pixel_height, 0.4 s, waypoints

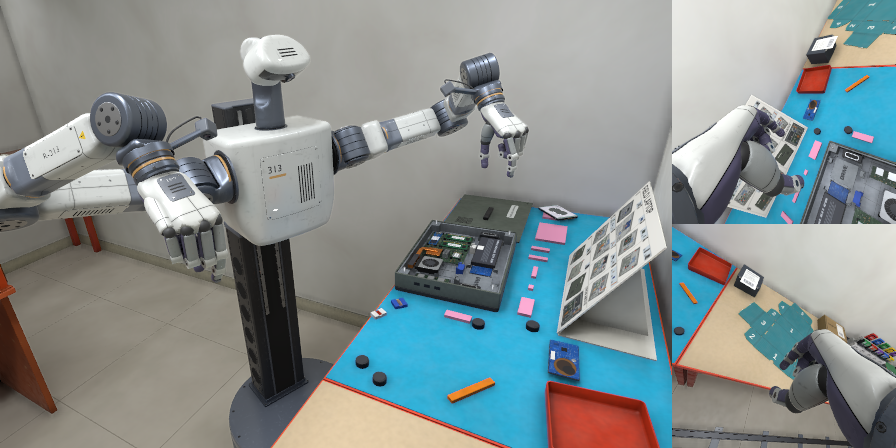R -195 293 517, 0 100 0, 73 0 -68, 15, tips 15 25 125, 15 68 125, 6 43 74, -10 41 66, -22 39 60. L 350 297 928, -1 100 0, -40 0 92, 42, tips 15 -7 125, 15 -86 126, 6 -44 74, -10 -41 66, -21 -39 59. Base. Camera 628, -2 41 91, 100 5 0

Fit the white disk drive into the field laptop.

R218323240500500500499t500501500i500500500m500500500r500500500l500500500 L493205238500493500501t499500500i500500500m500500500r500500500l500500500 B500500500
